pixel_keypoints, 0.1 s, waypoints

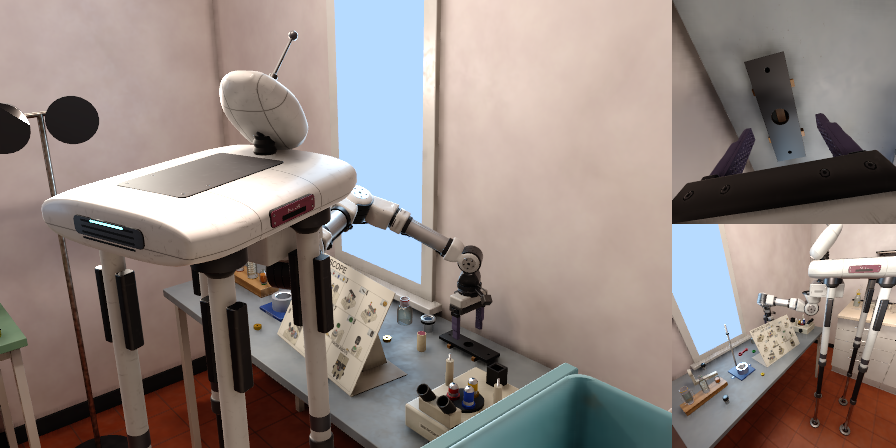R 386 310 1967, 3 94 33, -80 22 -56, 85. Base. Camera 1026, -3 -94 -33

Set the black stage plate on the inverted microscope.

R632606502643654502618670502 B500500500
